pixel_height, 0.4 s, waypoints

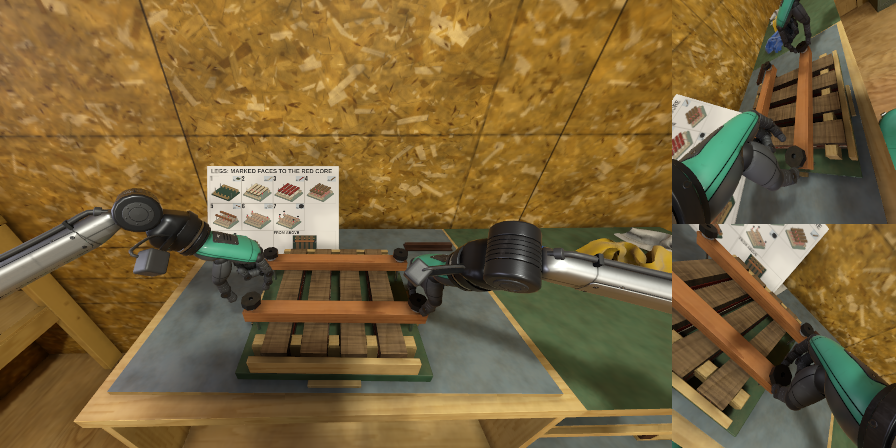R 163 357 296, -1 100 0, -18 0 98, 15, tips 16 28 124, 15 71 125, 6 45 63, -10 43 56, -22 42 51. L -168 335 305, 0 100 0, -88 0 -47, 29, tips 15 -16 125, 15 -77 125, 7 -43 74, -10 -40 66, -21 -39 59. Base. Head 0 26. Camera 870, 0 52 85, 100 0 0

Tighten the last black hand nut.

R418301513500500500485t503531488i505467488m500500500r500500500l500500500 L249290533500507500501t500501500i500500500m500501500r500500500l500500500
